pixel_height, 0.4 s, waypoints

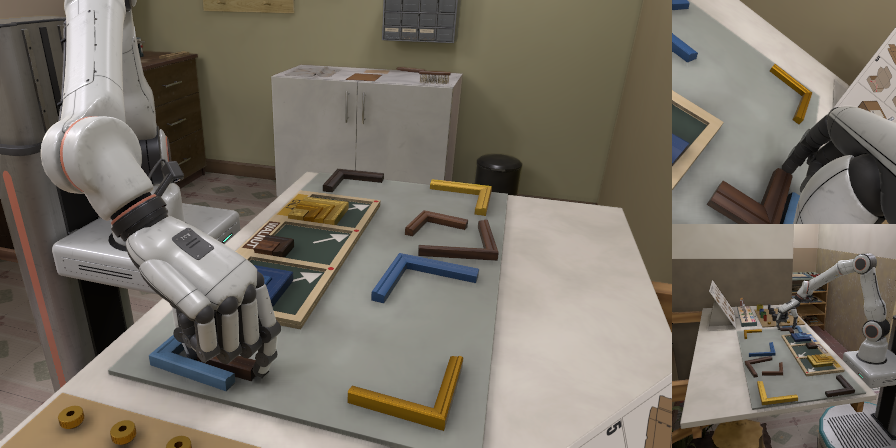R -137 441 552, 2 100 0, 93 -2 -37, 50, tips 22 17 177, 21 115 178, 9 62 106, -14 57 94, -30 56 85. Base. Camera 472, 0 42 91, 100 0 0

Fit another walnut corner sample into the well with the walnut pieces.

R225351036500500500482t501519498i502481498m500499494r500500496l501500496
